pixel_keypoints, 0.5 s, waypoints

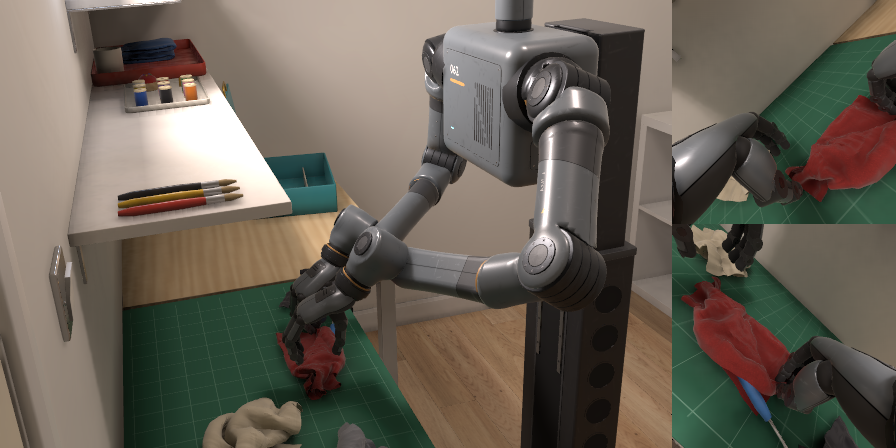R -43 208 1561, 5 92 38, -92 19 -35, 0, tips 17 46 120, 25 58 124, 6 55 123, -13 55 121. L -33 222 1351, 1 92 39, 100 -3 5, 49, tips 17 -14 124, 26 -79 125, 6 -80 125, -16 -80 121. Base. Camera 1581, -6 -92 -38

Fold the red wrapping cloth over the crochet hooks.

R474568499482644499473647499t502511496i499489496m500497500r500498500 L480594500502682500461684500t500500500i500500500m500500500r500500500 B500500500
